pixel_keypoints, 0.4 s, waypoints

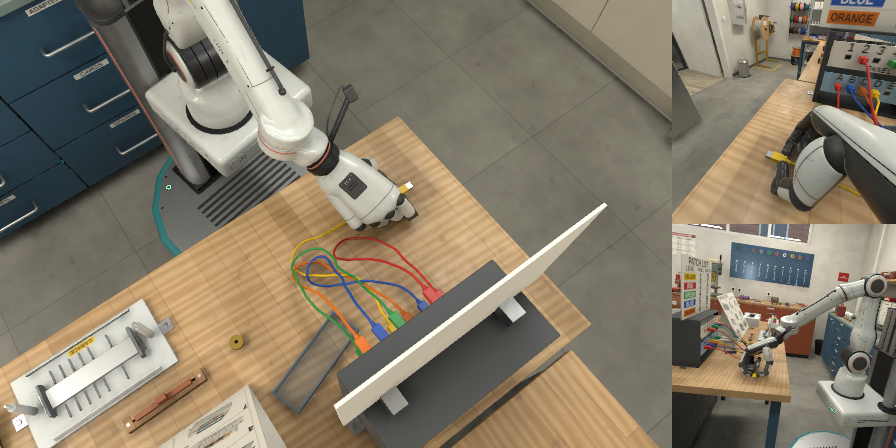R 122 -56 1067, 44 7 90, 59 73 -35, 0, tips 25 50 153, 26 81 155, 9 62 100, -14 57 89, -30 56 80. Base. Camera 955, -4 -40 -91

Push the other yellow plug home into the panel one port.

R537441473556446477565460475t501515495i503486493m500500493r500501493l500502495 B500500500
